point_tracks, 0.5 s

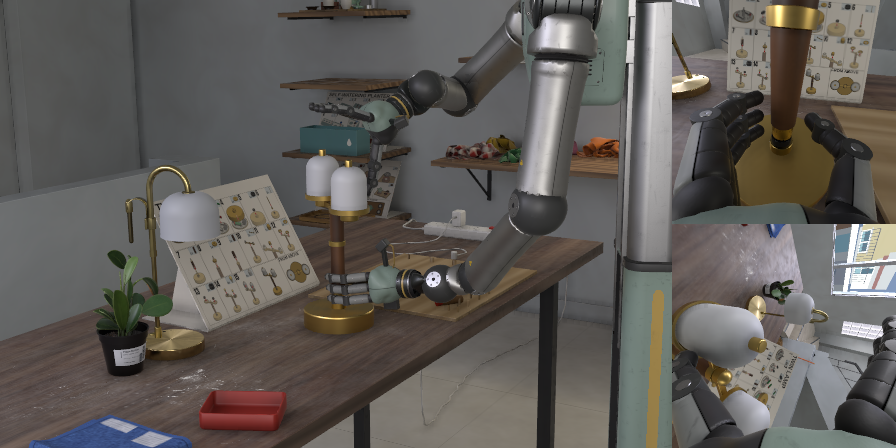R 5 -140 1965, -77 59 -26, -46 -79 -41, 126, tips 0 -103 125, 23 102 129, 0 101 129, -23 102 129. L 11 127 2106, -86 3 51, 50 -19 85, 48, tips 0 34 145, 23 -31 147, 0 -32 147, -23 -31 147. Base. Camera 653, -2 -98 -21
0: (382.9, 118.7, 1.997)
1: (354.2, 182.1, 1.995)
2: (320.1, 122.0, 1.936)
3: (0.000, -0.103, 0.125)
4: (0.023, 0.102, 0.129)
5: (0.000, 0.101, 0.129)
6: (-0.023, 0.102, 0.129)
10: (390.0, 282.8, 2.044)
11: (347.8, 279.1, 2.134)
12: (332.0, 286.6, 2.077)
13: (0.000, 0.034, 0.145)
14: (0.023, -0.031, 0.147)
15: (0.000, -0.032, 0.147)
16: (-0.023, -0.031, 0.147)
base: (0.000, 0.000, 0.000)

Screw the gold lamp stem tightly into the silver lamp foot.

0: (329.1, 120.8, 1.986)
1: (300.0, 184.4, 1.987)
2: (263.0, 124.1, 1.931)
3: (0.000, -0.102, 0.124)
5: (0.000, 0.102, 0.129)
6: (-0.023, 0.103, 0.129)
10: (389.9, 282.8, 2.044)
11: (347.8, 279.1, 2.134)
12: (332.0, 286.6, 2.077)
15: (0.000, -0.032, 0.146)
16: (-0.023, -0.032, 0.147)
